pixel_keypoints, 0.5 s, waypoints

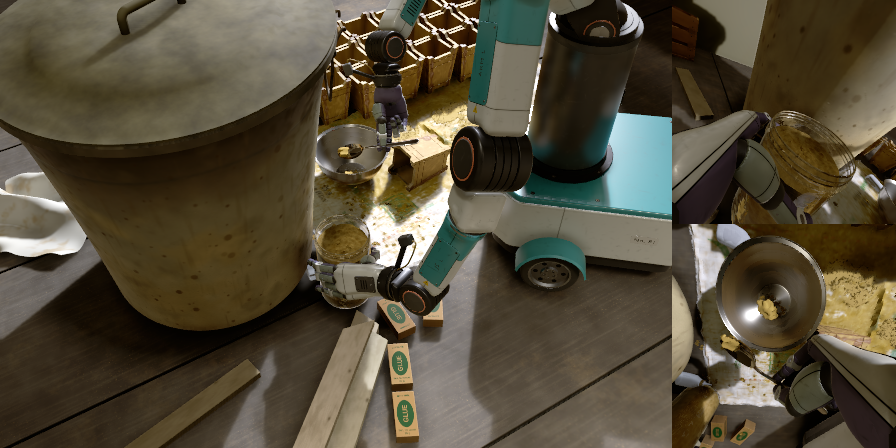R 109 -181 1607, -1 95 -31, 15 31 94, 0, tips 15 41 121, 24 53 121, 6 55 122, -8 29 64, -17 31 56. L 14 66 1423, -22 -33 92, 96 -22 16, 93, tips 11 16 119, 22 -114 112, 4 -102 123, -12 -97 119, -28 -112 91. Camera 1204, -4 -69 -72

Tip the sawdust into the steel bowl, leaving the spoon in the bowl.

R539295515545368534546370534t501511495i499495498m500496498r500500499l500500501 L519583501532538501479557501t500497501i500499500m500501500r500504501l500500500
